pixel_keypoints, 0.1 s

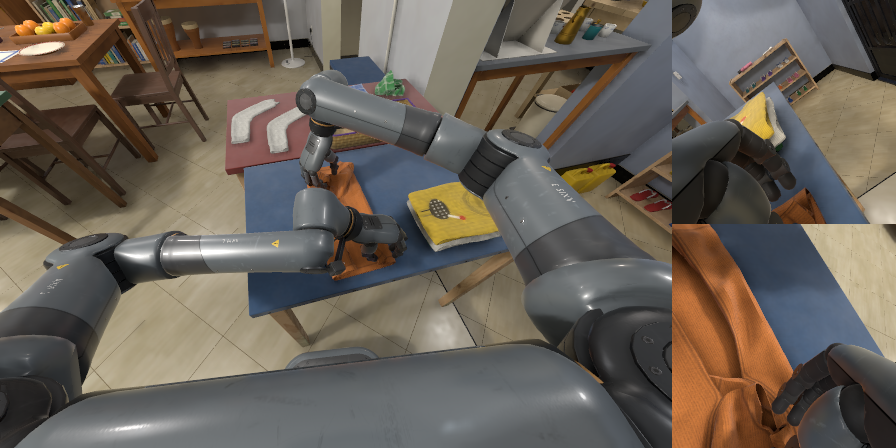R -24 -133 637, 29 32 90, -71 71 -3, 30, tips 16 23 124, 26 70 125, 6 70 125, -15 71 121. L 111 68 517, 22 55 80, -95 32 4, 31, tips 17 -23 124, 26 -71 125, 6 -71 125, -15 -71 121. Camera 499, 0 -57 -82

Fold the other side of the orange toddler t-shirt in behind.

R478383509497421505486434502t500500500i500500500m500499500r500500500 L551496503535547496559537505t500501500i500500500m500500500r500500500
